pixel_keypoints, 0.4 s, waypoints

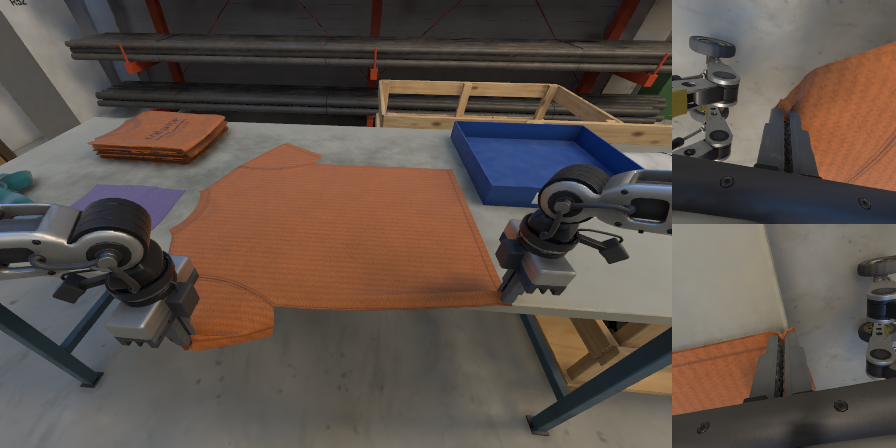R 297 119 491, 0 76 66, -8 65 -75, 4. L -233 169 433, -1 76 65, 9 -65 75, 3. Base. Head 6 41. Camera 1259, 0 -75 -66

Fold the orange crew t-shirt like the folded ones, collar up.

R714556431675620441680636448 L295629416338687431332707436 B500500500 E500500
